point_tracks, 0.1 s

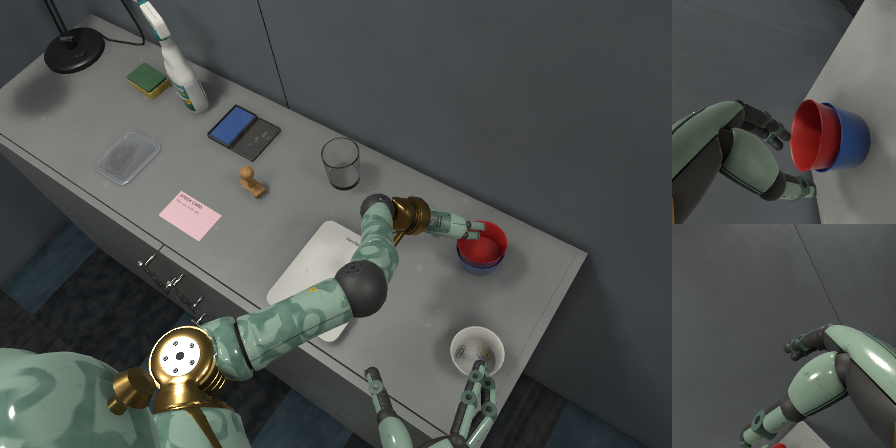R 83 140 518, 7 -75 65, 97 -9 -21, 81, tips 13 -10 103, 18 89 104, 3 90 105. L 225 12 1029, 41 7 91, -91 -9 41, 48, tips 13 -8 105, 17 -69 106, 3 -67 106. Camera 1016, -12 -50 -86
0: (430.0, 516.7, 0.440)
1: (371.1, 376.3, 0.529)
2: (480.7, 372.4, 0.507)
3: (0.013, -0.010, 0.103)
4: (0.018, 0.089, 0.104)
5: (0.003, 0.090, 0.105)
10: (442.5, 225.4, 0.920)
11: (439.7, 228.0, 1.043)
12: (476.4, 231.5, 1.015)
13: (0.013, -0.008, 0.105)
14: (0.017, -0.069, 0.106)
15: (0.003, -0.067, 0.106)

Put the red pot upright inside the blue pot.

0: (429.9, 517.1, 0.440)
1: (371.0, 376.6, 0.529)
2: (480.7, 372.7, 0.507)
10: (427.6, 218.0, 0.892)
11: (417.7, 220.8, 1.022)
12: (473.4, 225.9, 0.980)
13: (0.013, 0.011, 0.103)
14: (0.018, -0.089, 0.104)
15: (0.003, -0.089, 0.105)
